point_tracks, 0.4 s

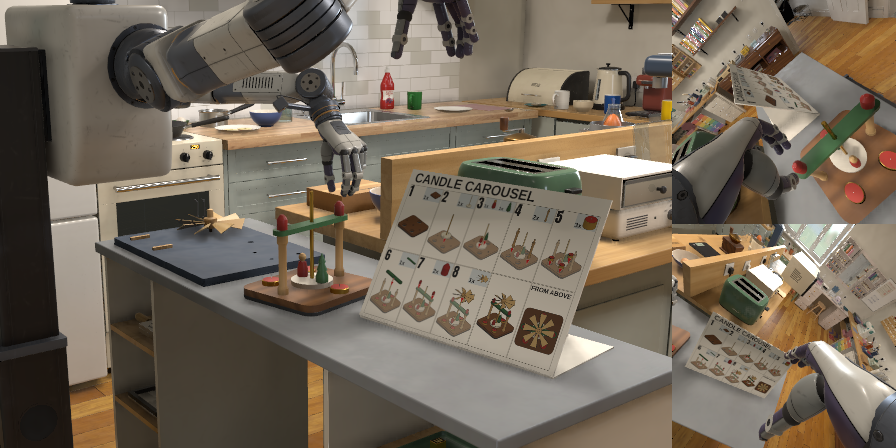R 137 -263 1372, 0 97 23, 80 -14 59, 96, tips 15 -12 123, 21 106 124, 4 106 125, -13 107 122, -28 104 102. L 7 -75 1866, 0 97 23, -61 -18 77, 36, tips 15 -21 125, 24 -73 125, 6 -72 125, -10 -40 66, -21 -39 60. Base. Camera 563, 0 -97 -23
0: (427.4, -33.6, 1.344)
1: (396.5, 50.0, 1.337)
2: (453.2, 48.0, 1.406)
3: (0.015, -0.012, 0.123)
4: (0.021, 0.106, 0.124)
5: (0.004, 0.106, 0.125)
6: (-0.013, 0.107, 0.122)
7: (-0.028, 0.104, 0.102)
10: (338.4, 128.2, 1.839)
11: (330.3, 184.6, 1.887)
12: (346.9, 188.6, 1.844)
13: (0.015, -0.021, 0.125)
14: (0.024, -0.073, 0.125)
15: (0.006, -0.072, 0.125)
16: (-0.010, -0.040, 0.066)
17: (-0.021, -0.039, 0.060)
base: (0.000, 0.000, 0.000)

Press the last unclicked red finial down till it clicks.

0: (427.3, -33.7, 1.344)
1: (396.4, 49.8, 1.337)
2: (453.2, 47.8, 1.406)
10: (337.9, 138.4, 1.844)
11: (329.8, 194.3, 1.893)
12: (346.4, 198.5, 1.849)
15: (0.006, -0.073, 0.125)
17: (-0.021, -0.039, 0.059)
